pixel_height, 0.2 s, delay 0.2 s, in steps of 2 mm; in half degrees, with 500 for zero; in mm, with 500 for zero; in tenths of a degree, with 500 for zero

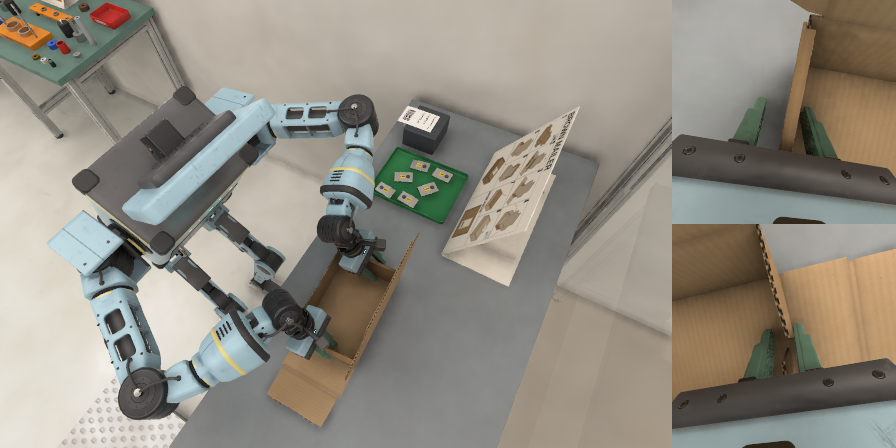R -91 1024 253, 42 89 -19, -46 2 -89, 24. L 38 1022 465, 47 87 -11, -49 15 -86, 42. Base. Camera 1864, -6 86 51, 100 7 0

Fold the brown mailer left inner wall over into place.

R329348419500500500500 L376272417485499505501 B500500500
